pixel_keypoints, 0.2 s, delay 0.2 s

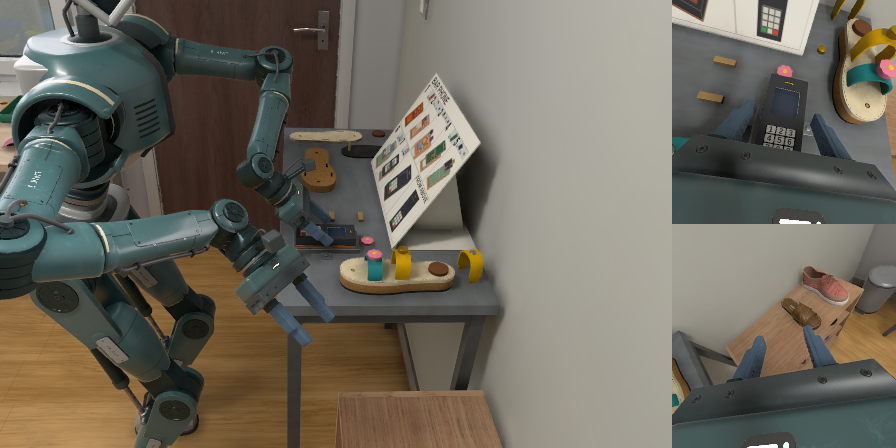R -32 154 866, 67 74 -3, -53 45 -72, 53. L -23 10 1272, 70 58 43, 5 55 -83, 80. Base. Camera 749, 5 -84 -55

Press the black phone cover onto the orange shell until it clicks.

R426562500491629500465670500 L448424483488492481487456482 B500500500
